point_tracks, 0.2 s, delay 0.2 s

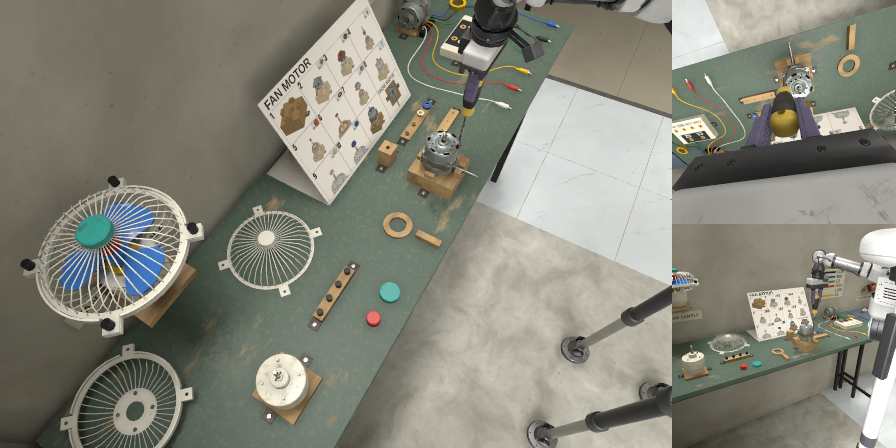R 272 -266 872, 6 49 87, -54 75 -38, 31. Base. Camera 913, -6 -50 -87
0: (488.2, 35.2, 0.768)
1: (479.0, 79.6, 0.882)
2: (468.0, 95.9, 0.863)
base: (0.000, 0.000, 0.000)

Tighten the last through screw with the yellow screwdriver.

0: (487.7, 37.2, 0.772)
1: (474.3, 81.9, 0.886)
2: (472.7, 96.9, 0.866)
